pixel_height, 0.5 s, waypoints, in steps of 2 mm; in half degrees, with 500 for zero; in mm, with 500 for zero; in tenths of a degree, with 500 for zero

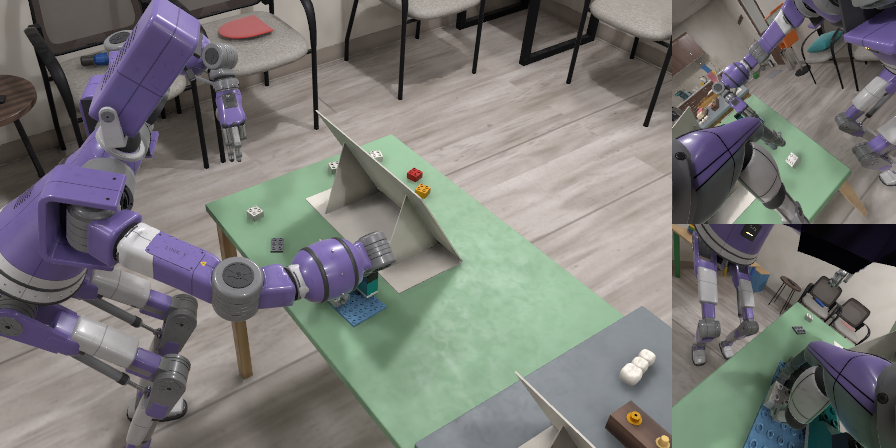R -5 1163 1118, -1 100 -1, -60 1 80, 25, tips 16 26 124, 24 66 125, 7 67 125, -10 43 56. L -278 1031 1522, 0 100 0, -30 0 95, 96, tips 15 12 123, 24 -102 126, 6 -106 125, -10 -40 66. Base. Camera 1913, 0 65 76, 100 1 0

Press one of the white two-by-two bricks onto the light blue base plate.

R336295372500500500485t504533487i497483494m499486494r500499501 L230144441t500500501i500496498m499499500r500500500 B500500500
